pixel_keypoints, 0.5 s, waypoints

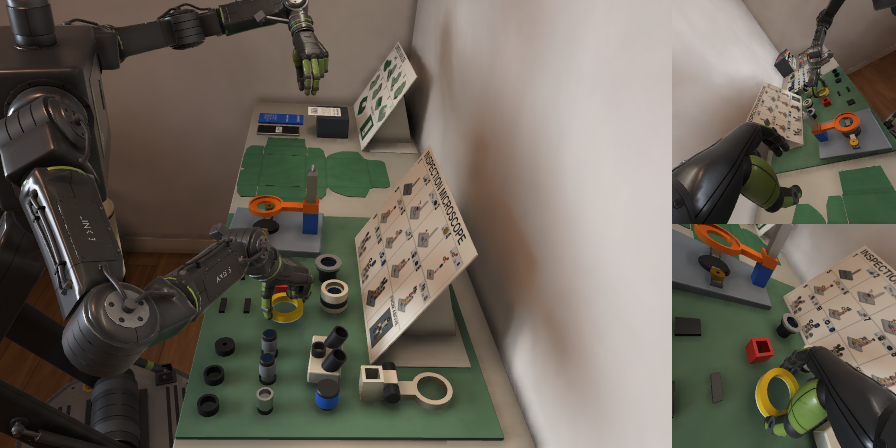R -102 160 1084, -6 84 53, 69 -35 64, 66, tips 15 6 124, 24 88 125, 6 88 125, -10 41 58, -21 40 53. L -77 -351 1397, 1 92 39, -39 -36 85, 51, tips 15 -14 124, 24 -80 125, 6 -80 125, -10 -41 66, -21 -39 59. Base. Camera 778, 6 -84 -54

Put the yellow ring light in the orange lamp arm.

R442464546429549549454529539t501518499i500491500m500491499r500501499l500501499 L468222501465293503475300498t500500500i500500500m500500500r500500500l501500500 B500500500
